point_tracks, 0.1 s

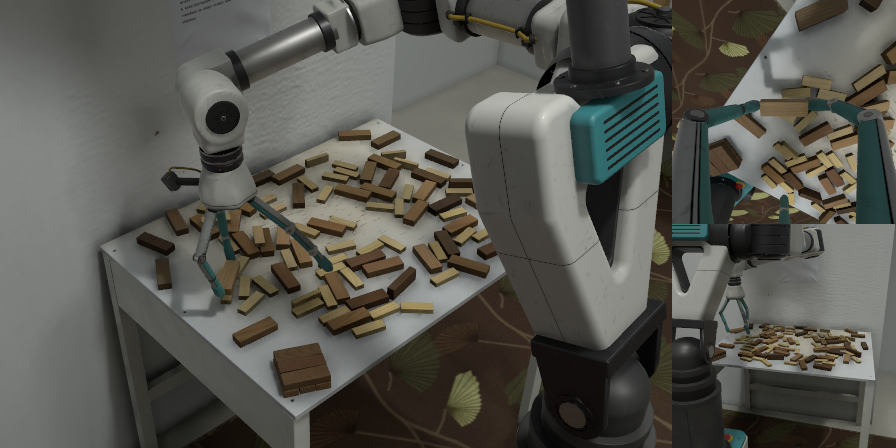R -148 78 1290, 5 81 58, 60 -49 64, 139, tips 0 -45 200, 39 22 198, -119 69 177. Base. Camera 881, 1 -81 -59
0: (229.4, 209.8, 1.220)
1: (203.4, 301.8, 1.240)
2: (272.1, 247.4, 1.340)
3: (0.000, -0.045, 0.200)
4: (0.039, 0.022, 0.198)
5: (-0.119, 0.069, 0.177)
base: (0.000, 0.000, 0.000)

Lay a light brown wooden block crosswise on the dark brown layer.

0: (257.8, 242.7, 1.154)
1: (243.7, 339.6, 1.173)
2: (289.0, 277.4, 1.277)
3: (0.000, -0.042, 0.199)
4: (0.036, 0.018, 0.198)
